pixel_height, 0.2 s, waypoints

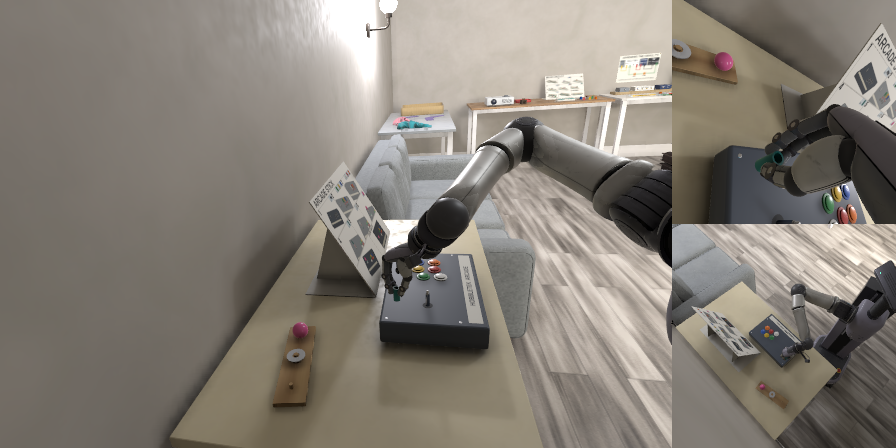R 87 419 669, -5 100 0, -64 -3 77, 6, tips 13 28 104, 21 47 105, 5 47 105, -8 36 47. Base. Camera 553, -3 37 93, 100 9 0

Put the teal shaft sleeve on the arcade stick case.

R421275142501499500494t501509498i498495498m500495498r500500500 B500500500
